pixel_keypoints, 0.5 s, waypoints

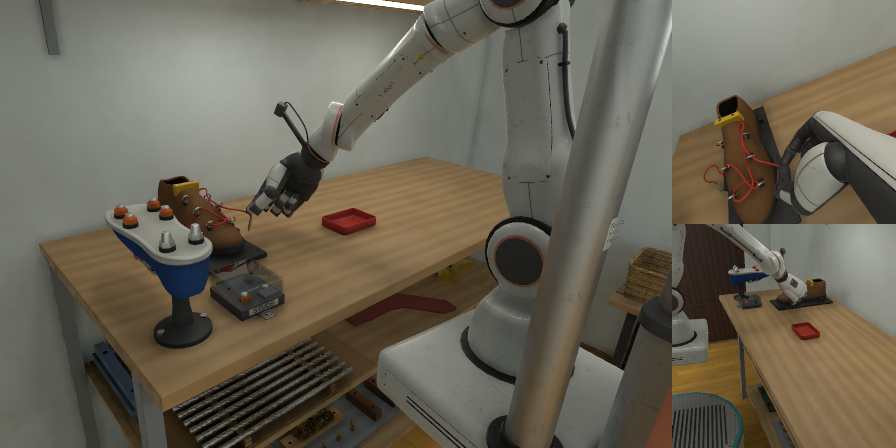R -194 -20 1016, -64 76 -8, -19 -5 98, 0, tips 24 59 155, 26 76 158, 9 64 90, -14 60 80, -31 59 73. Base. Camera 445, 4 -93 -37

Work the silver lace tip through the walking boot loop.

R446421479415487493417486499t501505498i501493496m500500499r500501499l501500500 B500500500
